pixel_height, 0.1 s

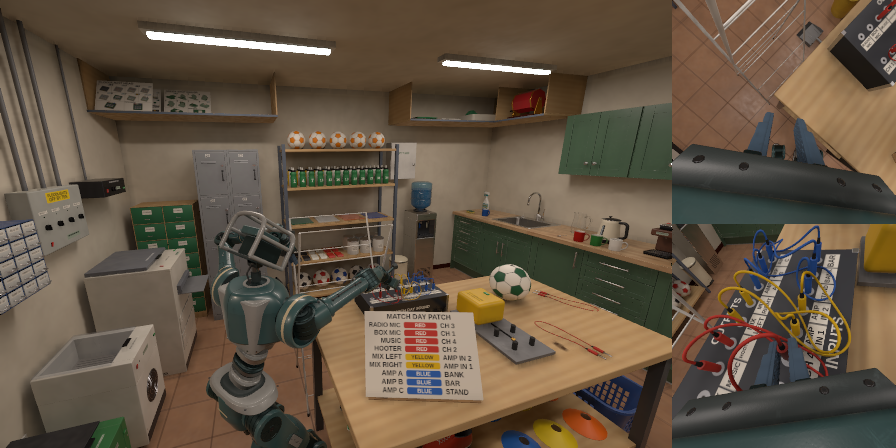R 327 717 1435, 57 65 51, 66 1 -75, 13. L -237 547 1416, 30 90 32, 73 0 -68, 30. Base. Camera 862, 0 23 97, 100 1 0

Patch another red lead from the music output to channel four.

R395287143500500500487 L292261315 B500500500
